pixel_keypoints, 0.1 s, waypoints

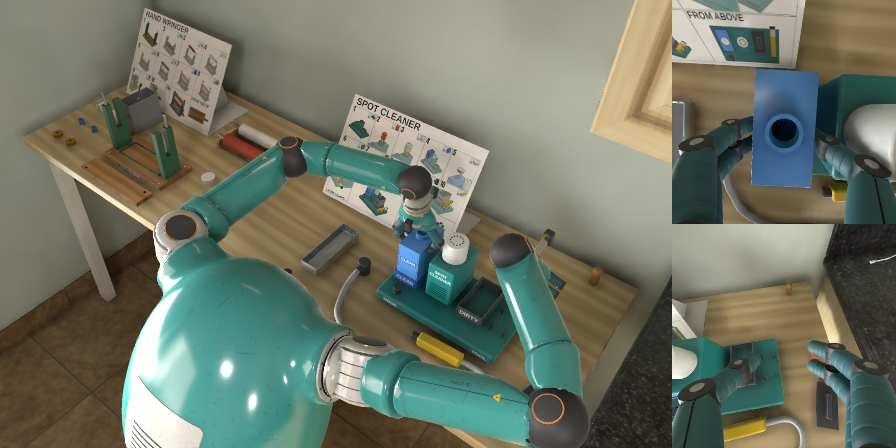R 410 110 1291, 46 25 85, 70 50 -52, 51, tips 0 -35 145, 12 34 146, -12 34 146. L 201 43 1523, 15 56 82, 78 44 -44, 52, tips 0 34 145, 12 -34 146, -12 -35 146. Base. Camera 1219, 0 -72 -69

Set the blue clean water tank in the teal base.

R686562500683563501714594499t500500500i500500500m500500500 L580486503593537505573520501t500471491i500523494m500523494
